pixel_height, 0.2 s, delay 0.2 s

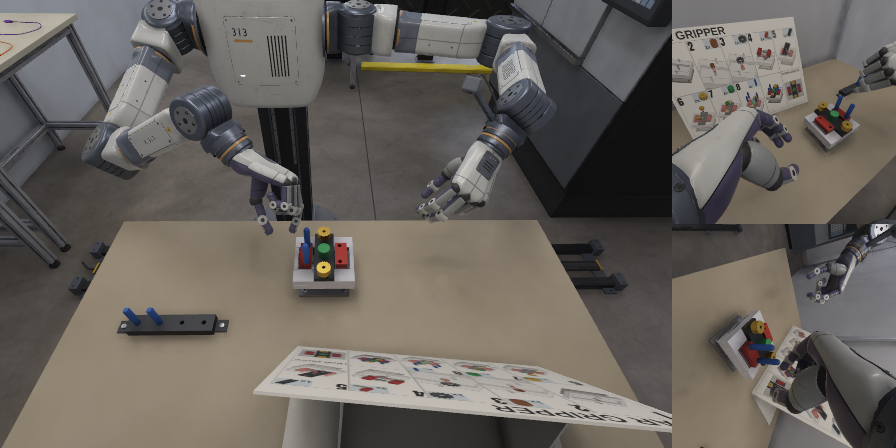R -92 450 399, 7 80 -60, 99 0 12, 14, tips 15 27 124, 15 68 126, 7 43 72, -10 41 65, -21 39 59. L 174 441 455, -56 82 14, 23 0 97, 32, tips 15 -23 124, 24 -71 125, 6 -71 125, -10 -40 66, -21 -39 59. Camera 607, 1 74 67, 100 -1 0

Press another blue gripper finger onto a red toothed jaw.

R227250143500513500501t500500500i500500500m499501502r500499501l499500499 L426201166500500500499t500500500i500499500m500500500l500500500
